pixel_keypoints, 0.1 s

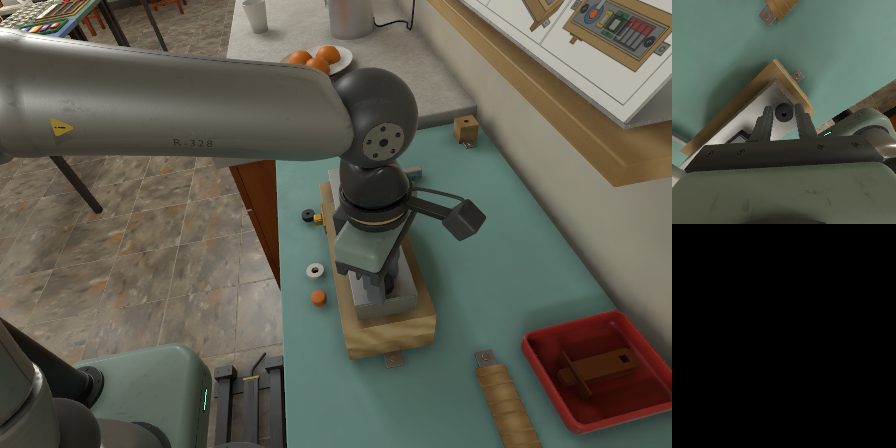R 57 69 471, 14 69 71, -46 68 -57, 32. Camera 524, -13 -69 -71

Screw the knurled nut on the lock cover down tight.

R540479499544559506548610492
